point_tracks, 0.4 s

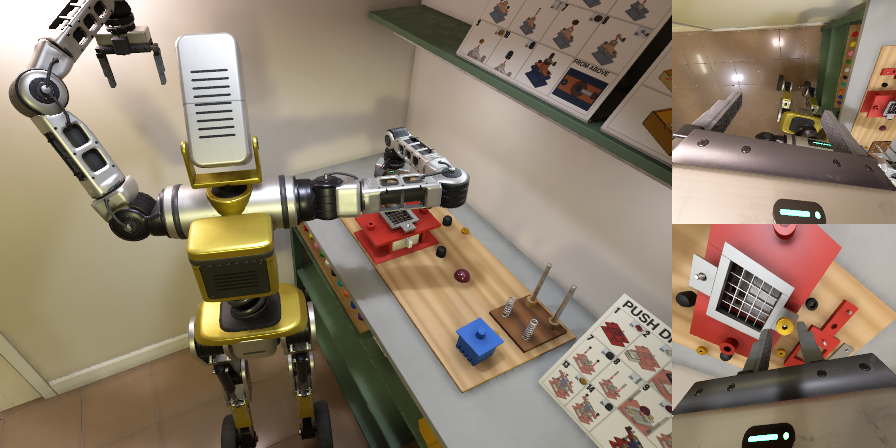R 180 -95 1364, -1 76 65, -93 -25 27, 36. L -495 -359 1037, 0 75 66, 99 -10 12, 110. Base. Camera 987, 0 -75 -66
0: (393.4, 162.9, 1.285)
1: (397.9, 195.9, 1.356)
2: (381.5, 192.0, 1.371)
10: (120.4, 28.5, 0.957)
11: (163.8, 77.8, 1.045)
12: (109.4, 81.0, 1.029)
base: (0.000, 0.000, 0.000)

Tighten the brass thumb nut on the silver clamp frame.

0: (392.3, 167.4, 1.293)
1: (396.9, 199.8, 1.365)
2: (380.6, 196.0, 1.380)
10: (120.6, 28.5, 0.958)
11: (163.9, 77.8, 1.045)
12: (109.6, 81.0, 1.029)
